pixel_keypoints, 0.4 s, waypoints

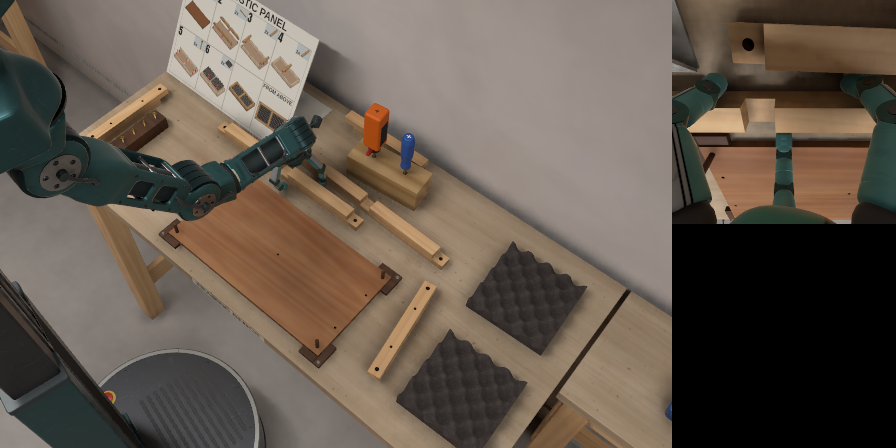R -103 -111 1660, 0 54 84, 33 79 -51, 94, tips 0 -69 153, 60 34 153, -24 14 152. Base. Camera 1351, 0 -55 -84

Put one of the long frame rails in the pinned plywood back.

R453380500451408496461449504t500515500i488493500m512493501
